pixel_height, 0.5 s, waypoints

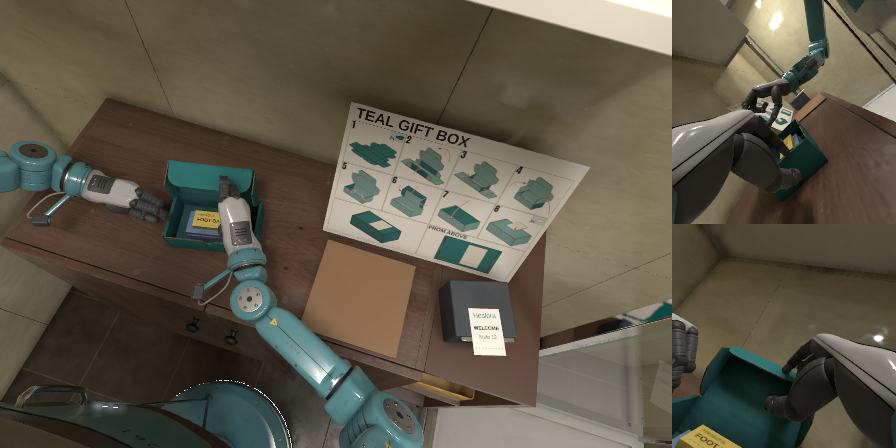R -160 671 368, -36 53 76, 5 -81 59, 24, tips 15 22 124, 14 78 122, 7 43 70. L -301 742 353, 51 86 -6, -85 52 12, 13, tips 15 -27 125, 15 -66 125, 7 -43 74. Base. Camera 797, 8 90 43, 100 -8 0

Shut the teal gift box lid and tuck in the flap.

R220189147499500500495t500503500i500493502m500501504 L157219046500500502487t500500500i501511498m500500500 B500500500
